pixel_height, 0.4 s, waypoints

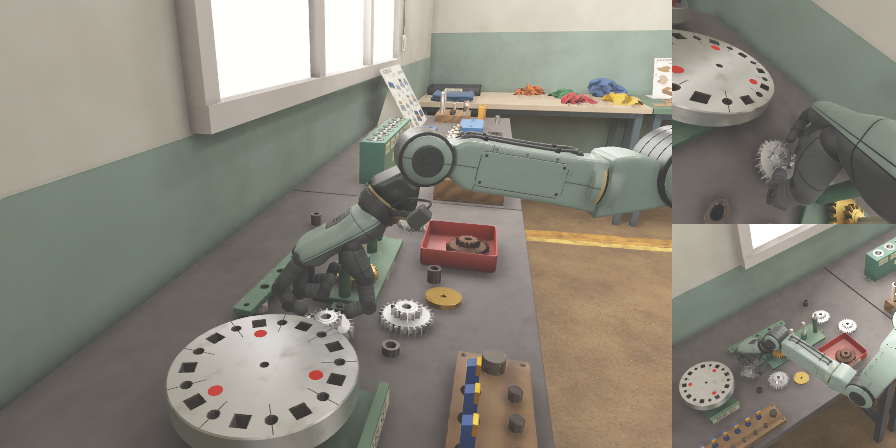R -19 371 581, -3 100 -9, -100 -3 5, 31, tips 21 22 130, 22 91 131, 8 52 89, -13 48 80. Base. Camera 395, 0 37 93, 100 1 0

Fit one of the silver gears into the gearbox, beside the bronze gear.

R325322013500498500501t500500500i500501500m500501500r500500500 B500500500
